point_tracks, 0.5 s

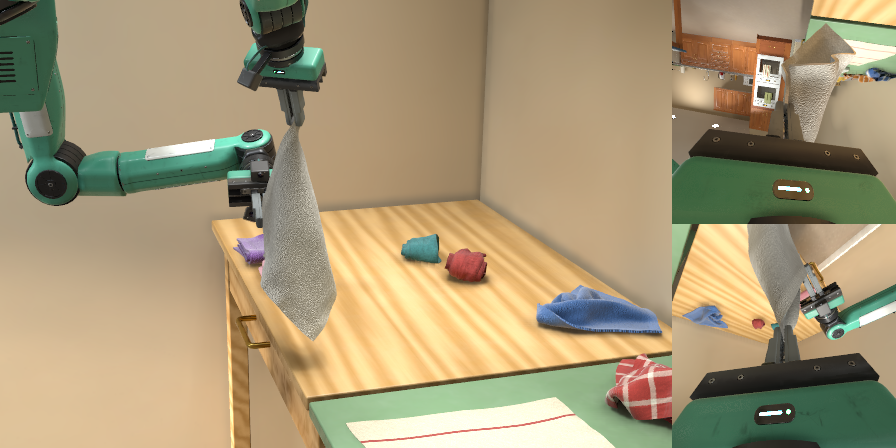R -63 -166 1525, 12 68 73, -95 -13 27, 3. L -120 -8 1634, 12 57 -81, 99 -5 11, 3. Base. Camera 846, 0 -95 -30
0: (281.8, 53.2, 1.437)
1: (301.1, 116.1, 1.521)
2: (287.1, 114.7, 1.528)
10: (258.5, 179.2, 1.731)
11: (269.7, 217.6, 1.635)
12: (255.7, 218.3, 1.633)
base: (0.000, 0.000, 0.000)

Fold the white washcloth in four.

0: (271.7, 60.6, 1.437)
1: (296.9, 123.0, 1.518)
2: (284.3, 119.1, 1.530)
10: (248.8, 165.7, 1.741)
11: (263.9, 211.2, 1.658)
12: (249.7, 212.6, 1.655)
